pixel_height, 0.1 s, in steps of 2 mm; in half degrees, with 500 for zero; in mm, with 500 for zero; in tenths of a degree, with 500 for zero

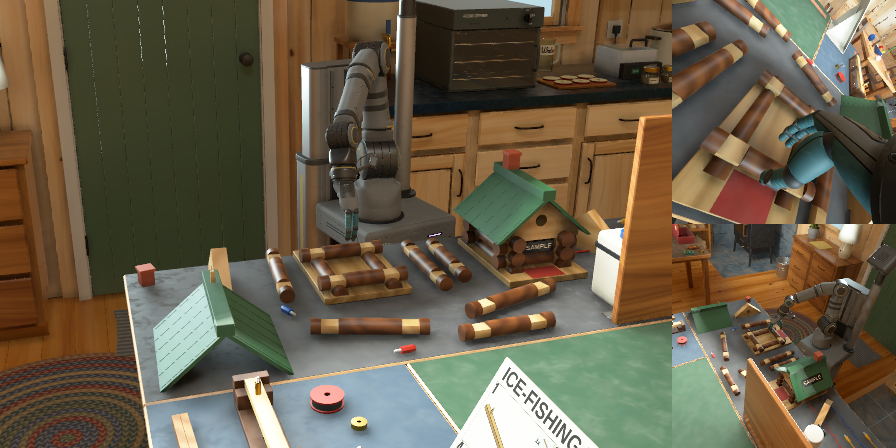R 35 680 1759, -2 97 22, 10 22 -97, 47, tips 13 9 105, 17 69 106, 3 69 105. Base. Camera 1573, 0 35 94, 100 0 0

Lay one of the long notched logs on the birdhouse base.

R362224453495528500501t500500500i500500500m500500500 B500500500
